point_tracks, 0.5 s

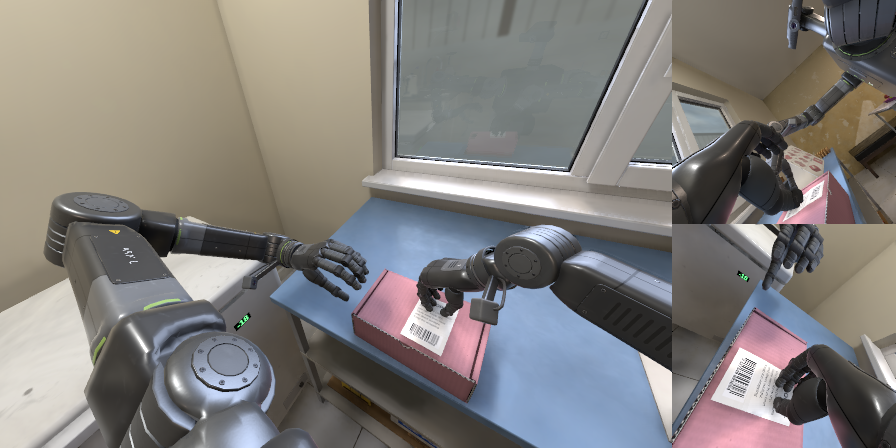R 203 169 474, 15 81 57, -68 -34 65, 12, tips 12 33 125, 21 59 125, 4 60 125, -13 60 122, -27 62 110. L 25 123 445, 79 59 -16, -27 57 78, 59, tips 15 -10 124, 21 -84 125, 4 -84 126, -13 -85 122, -27 -86 110. Base. Head 54 29. Camera 519, -11 -83 -55
0: (442.6, 265.1, 0.405)
1: (443.4, 311.4, 0.463)
2: (428.4, 302.5, 0.484)
3: (0.012, 0.033, 0.125)
4: (0.021, 0.059, 0.125)
5: (0.004, 0.060, 0.125)
6: (-0.013, 0.060, 0.122)
7: (-0.027, 0.062, 0.110)
10: (299.4, 249.6, 0.463)
11: (342.0, 294.9, 0.476)
12: (355.1, 280.0, 0.414)
13: (0.015, -0.010, 0.124)
14: (0.021, -0.084, 0.125)
15: (0.004, -0.084, 0.126)
16: (-0.013, -0.085, 0.122)
17: (-0.027, -0.086, 0.110)
base: (0.000, 0.000, 0.000)
head: (0.941, 0.502)

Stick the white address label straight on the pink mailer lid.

0: (438.0, 275.9, 0.393)
1: (439.8, 322.7, 0.451)
2: (423.8, 312.6, 0.472)
3: (0.018, 0.032, 0.125)
10: (285.7, 227.2, 0.480)
11: (324.8, 272.5, 0.500)
12: (337.3, 257.4, 0.435)
13: (0.015, -0.008, 0.124)
14: (0.021, -0.085, 0.125)
15: (0.004, -0.086, 0.126)
16: (-0.013, -0.087, 0.122)
17: (-0.027, -0.089, 0.110)
head: (0.940, 0.502)
